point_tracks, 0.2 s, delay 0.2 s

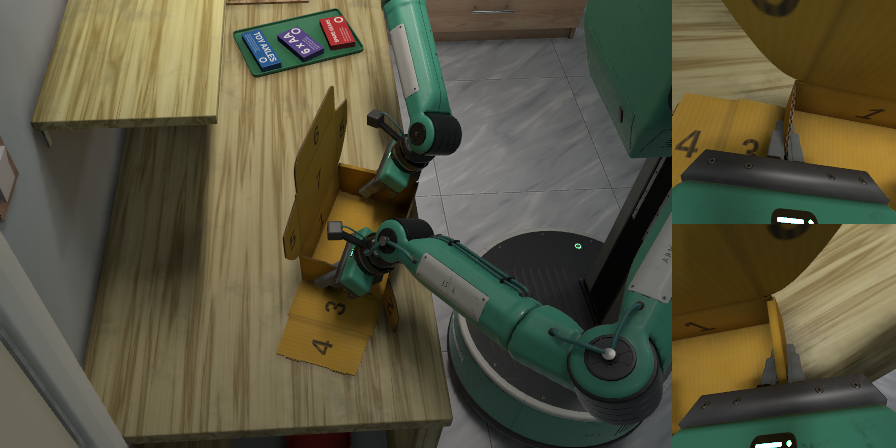R 62 -70 1369, -52 40 75, 30 -74 60, 9. L -22 98 1244, -62 34 70, 28 -74 61, 2. Base. Camera 1048, 0 -63 -78
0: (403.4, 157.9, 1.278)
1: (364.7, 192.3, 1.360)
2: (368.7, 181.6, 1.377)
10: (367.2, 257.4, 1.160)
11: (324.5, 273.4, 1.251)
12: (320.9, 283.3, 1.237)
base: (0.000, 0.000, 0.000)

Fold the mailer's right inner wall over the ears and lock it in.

0: (400.0, 166.6, 1.298)
1: (362.1, 199.8, 1.380)
2: (365.9, 190.0, 1.396)
10: (366.9, 260.9, 1.168)
11: (324.6, 277.0, 1.259)
12: (321.4, 286.1, 1.247)
base: (0.000, 0.000, -0.001)
